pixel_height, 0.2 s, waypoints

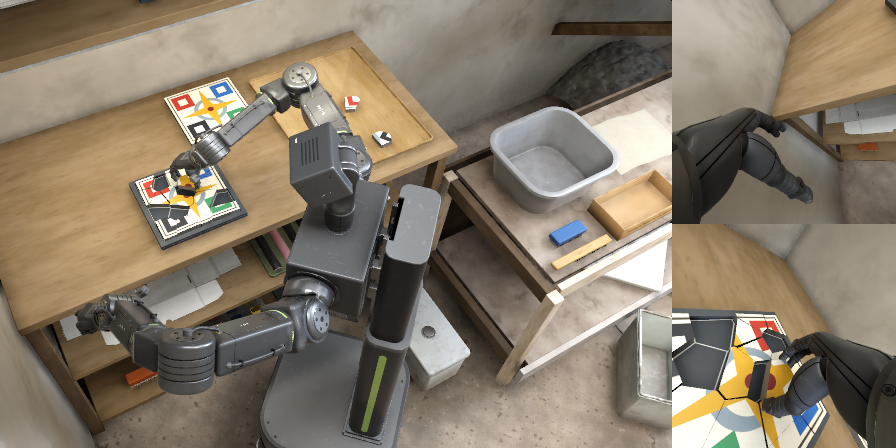R -329 1435 1191, 0 100 0, -88 0 48, 52, tips 12 7 104, 20 72 106, 5 70 105, -9 36 47, -18 35 43. L -447 1382 710, 0 100 1, 91 0 -42, 79, tips 13 7 104, 20 -85 106, 5 -85 105, -8 -34 55, -18 -33 50. Base. Camera 1492, 5 80 59, 100 -6 0

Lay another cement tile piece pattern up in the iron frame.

R183183055500499501485t501515499i499493500m500492499r500500500l500499501 L103326110500500500499t500501500i500501500m500500500r500500500l499500499 B500500500
